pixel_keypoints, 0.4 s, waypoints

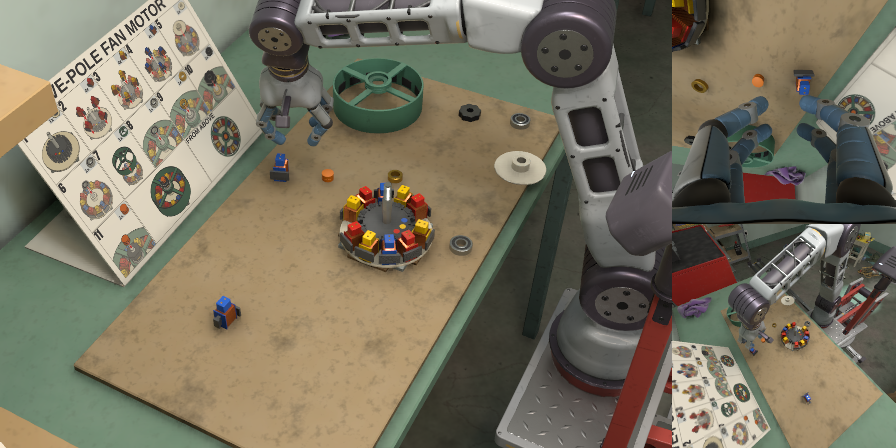R -61 -152 1435, 5 50 86, -99 -5 9, 34, tips 19 -25 147, 18 25 147, -18 23 147, -18 -23 147. Base. Camera 1005, -1 -72 -70

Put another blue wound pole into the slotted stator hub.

R432308513458366517427363517t500500500i500500500m500501500r500499500 B500501500
